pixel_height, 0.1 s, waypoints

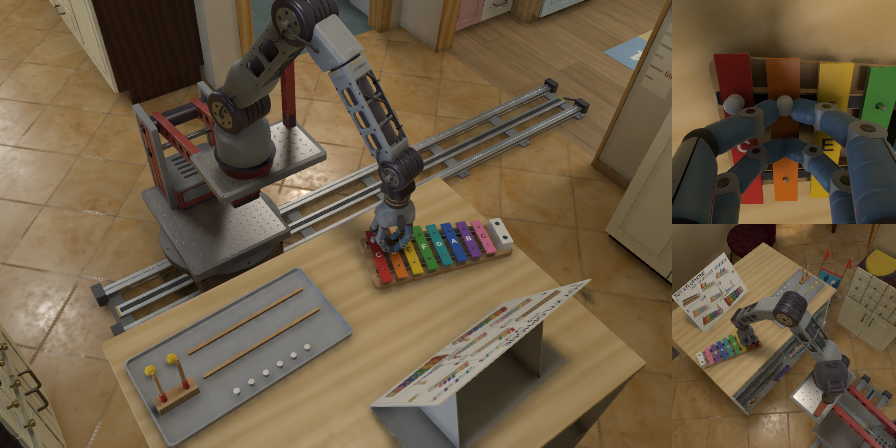R 163 1149 963, 1 100 0, 97 -1 24, 6, tips 18 -10 145, 18 12 145, -18 5 145, -18 -5 145. Base. Camera 1204, 2 75 66, 100 -2 0

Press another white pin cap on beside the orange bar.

R390241056500501499494t500524487i500465479m500467477r500533477 B500499500
